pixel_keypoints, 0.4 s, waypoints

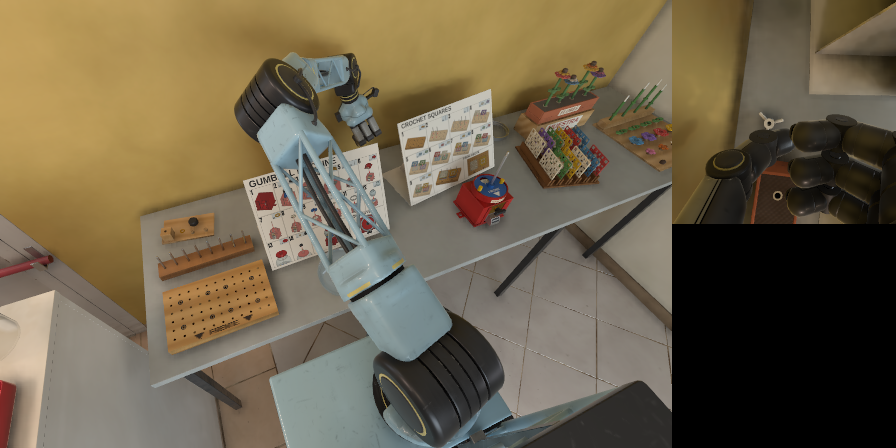R 95 -313 1183, 29 49 82, 46 68 -57, 0, tips 0 0 176, 30 14 132, 0 15 132, -30 14 132. Base. Camera 919, 0 -60 -80

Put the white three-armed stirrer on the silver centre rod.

R513354559520386555522391555t500499500i500500500r500500500 B500500500
